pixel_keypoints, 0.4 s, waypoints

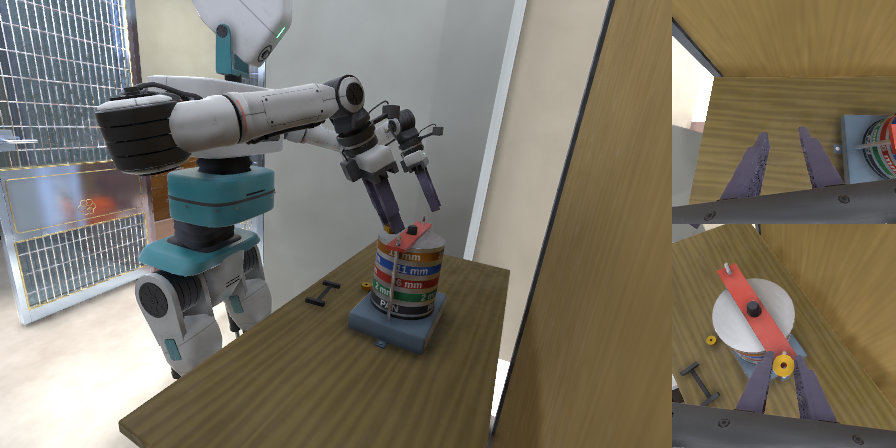R 112 -2 677, 40 80 44, 35 31 -88, 28. L 291 -55 998, 40 91 11, -33 26 -91, 42. Base. Camera 1224, 7 -95 -30

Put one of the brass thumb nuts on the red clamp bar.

R539420507557496488562500525 L582414500 B500500500
